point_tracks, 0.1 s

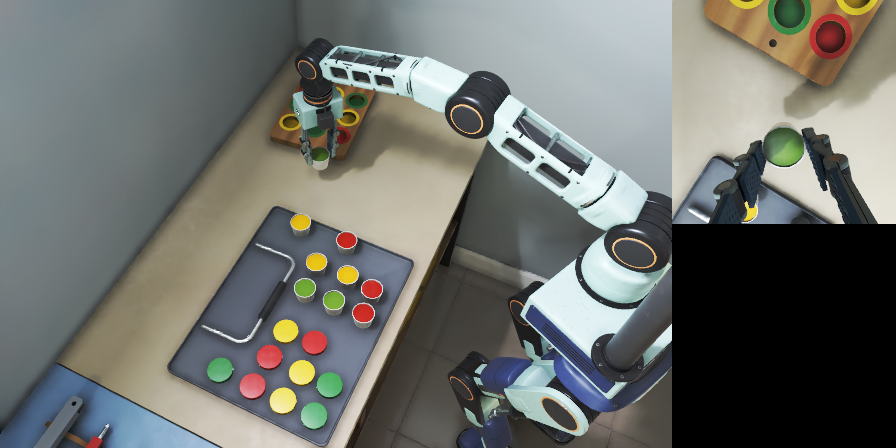R -38 -170 1543, 0 56 83, 91 -34 23, 46. Base. Camera 2072, 0 -57 -82
0: (317.6, 115.2, 1.444)
1: (306.0, 155.3, 1.536)
2: (331.6, 146.6, 1.551)
base: (0.000, 0.000, 0.000)

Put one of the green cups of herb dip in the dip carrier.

0: (317.5, 115.2, 1.445)
1: (306.2, 155.2, 1.536)
2: (331.2, 146.7, 1.551)
base: (0.044, -0.031, 0.000)
